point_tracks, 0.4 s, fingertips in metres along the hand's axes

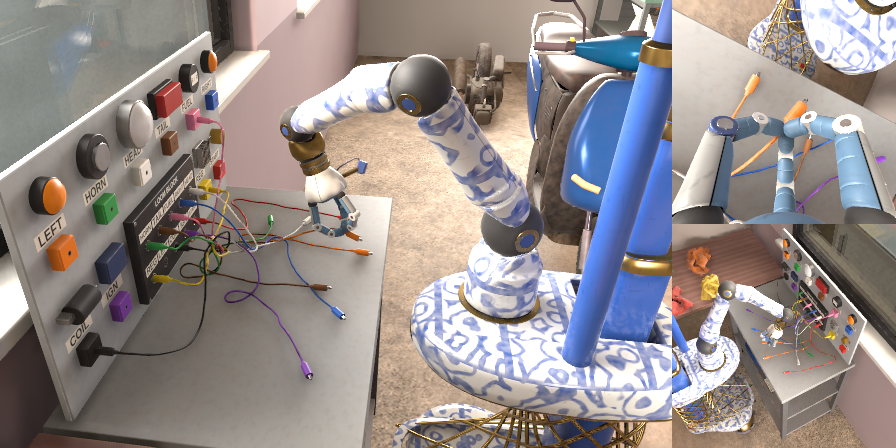R 19 19 1253, 38 87 31, -24 42 -88, 1, tips 0 -8 133, 8 4 129, -5 6 133. Base. Camera 742, 1 -86 -51
0: (322.2, 181.7, 1.216)
1: (345.0, 229.7, 1.263)
2: (342.8, 233.9, 1.244)
3 thumb: (0.000, -0.008, 0.133)
4 index: (0.008, 0.004, 0.129)
5 middle: (-0.005, 0.006, 0.133)
base: (0.000, 0.000, 0.000)

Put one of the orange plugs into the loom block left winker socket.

0: (318.9, 181.5, 1.163)
1: (335.0, 230.6, 1.225)
2: (328.6, 235.3, 1.214)
3 thumb: (0.000, 0.005, 0.124)
4 index: (-0.002, -0.001, 0.122)
5 middle: (0.011, -0.007, 0.118)
